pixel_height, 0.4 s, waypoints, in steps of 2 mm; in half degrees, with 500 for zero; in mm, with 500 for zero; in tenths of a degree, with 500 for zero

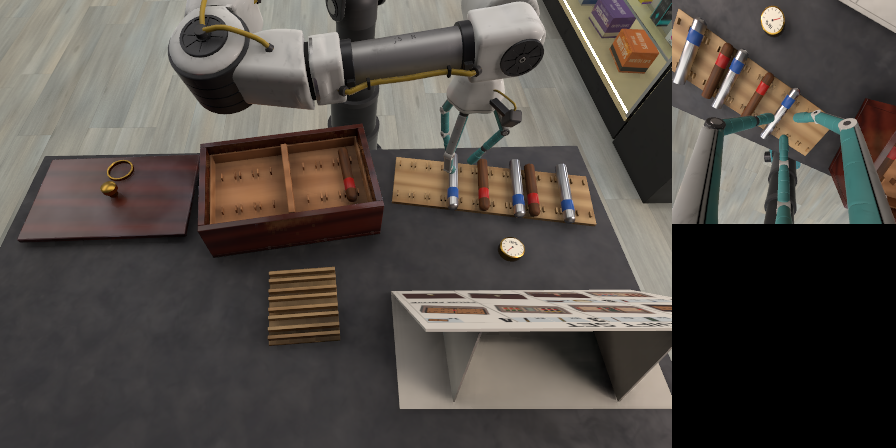R 218 581 503, 7 100 1, -99 7 8, 34, tips 0 -24 199, 20 11 199, -20 11 200. Base. Camera 1541, -2 85 53, 100 2 0

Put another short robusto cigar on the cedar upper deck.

R486171459499509508500i500500500m501500500 B500500500
